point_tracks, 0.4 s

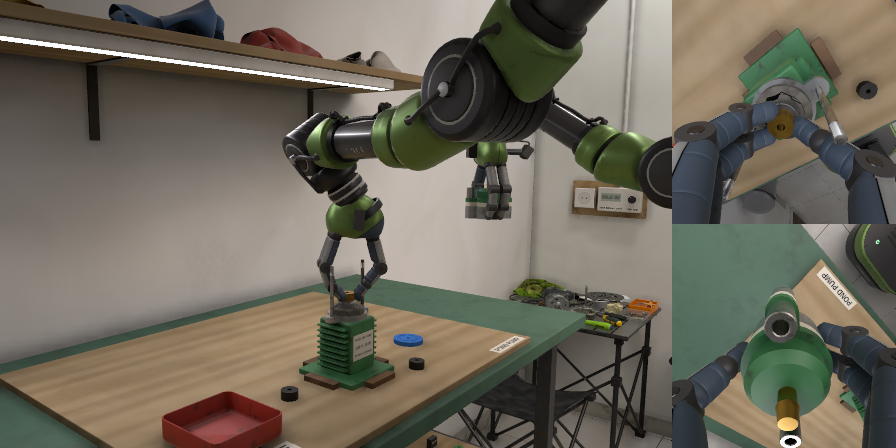R 299 -29 1178, -1 99 13, 14 13 -98, 49, tips 0 -33 145, 12 34 146, -12 33 146. L 21 105 937, -8 99 11, 99 6 15, 10, tips 0 14 144, 12 -13 145, -12 -13 146. Base. Camera 366, 0 -99 -12
0: (488.9, 147.2, 1.163)
1: (479.9, 206.7, 1.212)
2: (493.6, 210.3, 1.145)
3: (0.000, -0.033, 0.145)
4: (0.012, 0.034, 0.146)
5: (-0.012, 0.033, 0.146)
10: (354.3, 214.2, 0.924)
11: (357.7, 290.4, 0.940)
12: (338.8, 289.6, 0.935)
13: (0.000, 0.014, 0.144)
14: (0.012, -0.013, 0.145)
15: (-0.012, -0.013, 0.146)
base: (0.000, 0.000, 0.000)

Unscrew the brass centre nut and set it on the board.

0: (489.0, 146.7, 1.163)
1: (481.4, 206.6, 1.204)
2: (492.1, 209.3, 1.151)
3: (0.000, -0.010, 0.138)
4: (0.012, 0.015, 0.142)
5: (-0.012, 0.016, 0.142)
10: (352.9, 213.7, 0.919)
11: (359.1, 291.2, 0.930)
12: (336.4, 287.6, 0.943)
13: (0.000, 0.018, 0.144)
14: (0.012, -0.016, 0.145)
15: (-0.012, -0.017, 0.146)
